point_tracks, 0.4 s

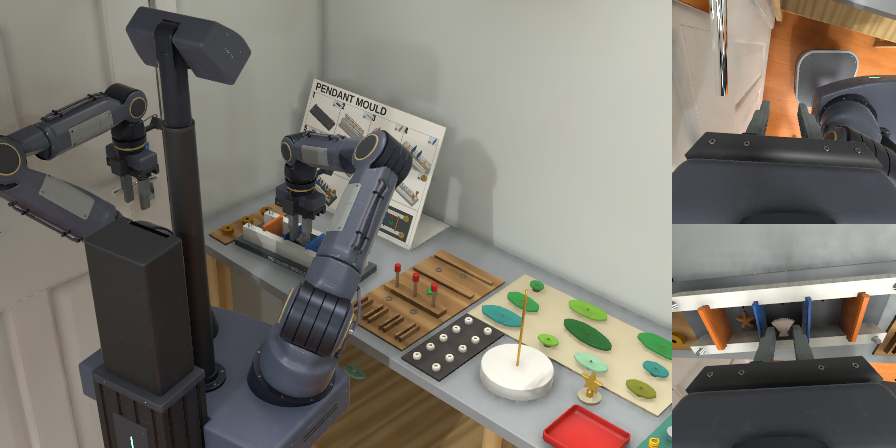R -82 30 2219, -3 87 49, 79 32 -53, 24. L -422 -52 2056, 0 85 52, 79 32 -53, 40. Camera 1236, 0 -85 -52
0: (299.5, 189.4, 2.160)
1: (291.7, 233.0, 2.231)
2: (306.6, 239.3, 2.207)
10: (129.7, 148.0, 1.993)
11: (145.7, 203.0, 2.040)
12: (126.6, 194.4, 2.072)

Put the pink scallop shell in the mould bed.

0: (300.0, 193.4, 2.166)
1: (292.5, 236.8, 2.235)
2: (306.4, 242.8, 2.214)
10: (129.6, 148.1, 1.994)
11: (145.7, 203.2, 2.040)
12: (126.4, 194.4, 2.072)
